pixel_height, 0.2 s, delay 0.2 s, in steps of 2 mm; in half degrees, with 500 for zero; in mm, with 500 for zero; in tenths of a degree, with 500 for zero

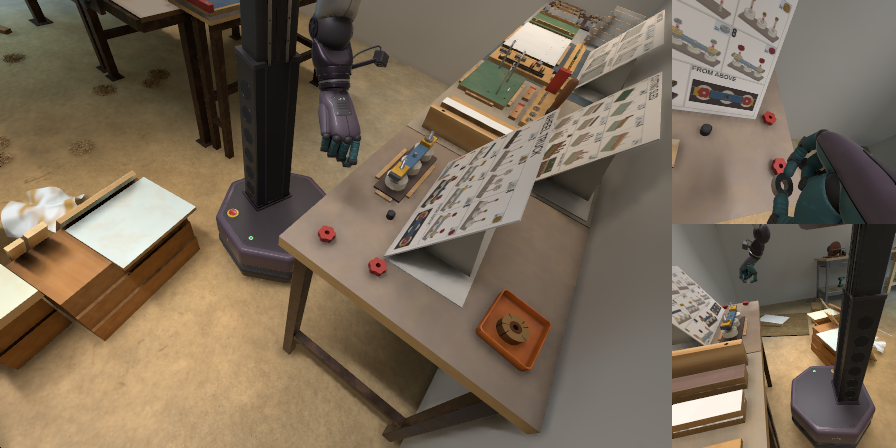R 84 453 529, 0 100 0, 33 0 -94, 11, tips 17 29 106, 18 64 108, 6 45 65, -10 43 57, -22 41 53. Base. Camera 1412, 13 78 61, 99 -17 0

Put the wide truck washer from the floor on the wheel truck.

R378153477500478500489t500502499i501494497m500499501r500500500l500500500 B500500500
